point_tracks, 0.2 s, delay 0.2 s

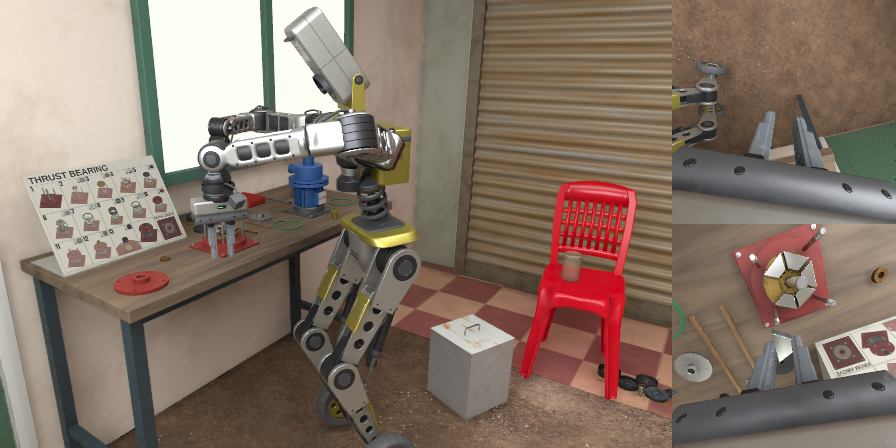R -383 -105 1730, -6 97 24, -66 14 -74, 20. L -246 60 1149, 0 95 31, -91 13 -39, 24. Base. Camera 591, 0 -95 -31
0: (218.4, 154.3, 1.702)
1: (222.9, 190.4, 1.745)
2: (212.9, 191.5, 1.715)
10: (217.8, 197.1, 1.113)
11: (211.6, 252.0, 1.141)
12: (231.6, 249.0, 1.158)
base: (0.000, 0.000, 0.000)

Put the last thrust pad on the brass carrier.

0: (230.3, 162.1, 1.673)
1: (232.7, 199.1, 1.710)
2: (225.8, 199.9, 1.686)
10: (217.7, 197.3, 1.112)
11: (211.5, 252.2, 1.141)
12: (231.6, 249.2, 1.158)
